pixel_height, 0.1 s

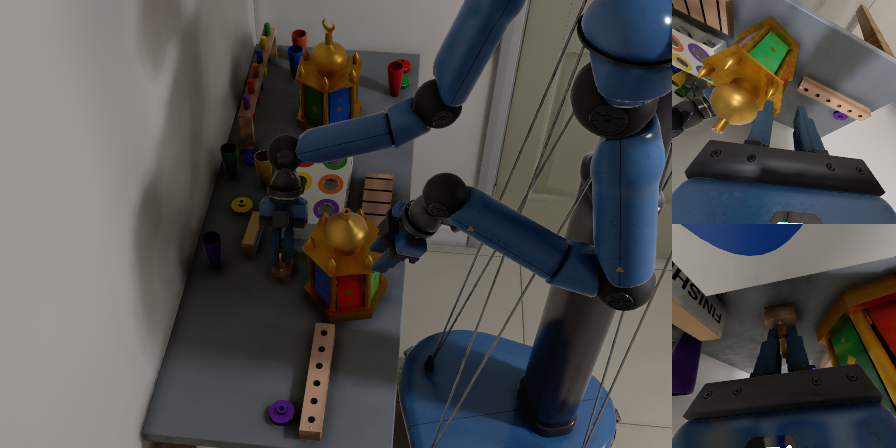R -116 1360 1169, -6 87 -50, 99 0 -12, 14. L 78 1190 1021, -44 88 16, 5 21 -98, 30. Base. Camera 1404, 0 73 68, 100 0 0

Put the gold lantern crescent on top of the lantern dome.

R281254049500500500486 B500500500
